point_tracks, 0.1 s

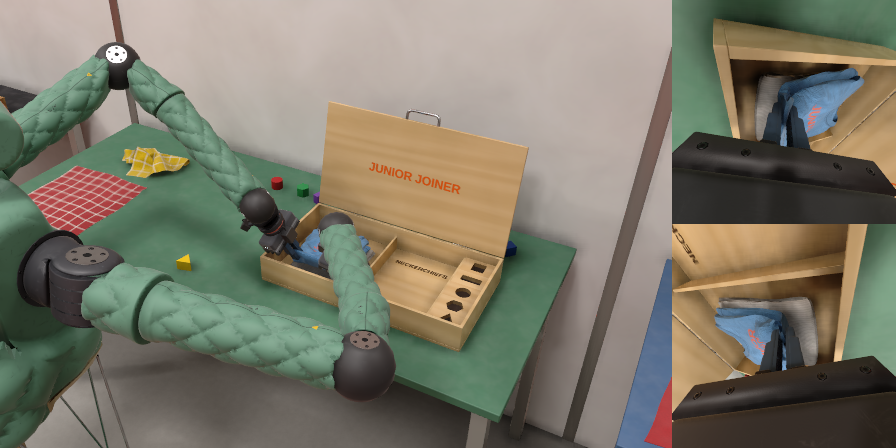R 2 108 1791, 1 44 90, -46 80 -39, 7. L -106 77 1837, 43 59 69, 46 -79 39, 9. Base. Camera 1172, 0 -83 -56
0: (335.7, 245.4, 1.684)
1: (338.3, 260.3, 1.797)
2: (333.6, 268.7, 1.786)
10: (273.7, 225.7, 1.754)
11: (298.1, 247.6, 1.842)
12: (292.9, 256.3, 1.831)
base: (0.000, 0.000, 0.000)

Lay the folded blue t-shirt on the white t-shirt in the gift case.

0: (336.7, 247.4, 1.691)
1: (337.7, 265.1, 1.800)
2: (332.9, 273.0, 1.788)
10: (274.8, 227.6, 1.762)
11: (297.6, 252.3, 1.847)
12: (292.2, 260.5, 1.834)
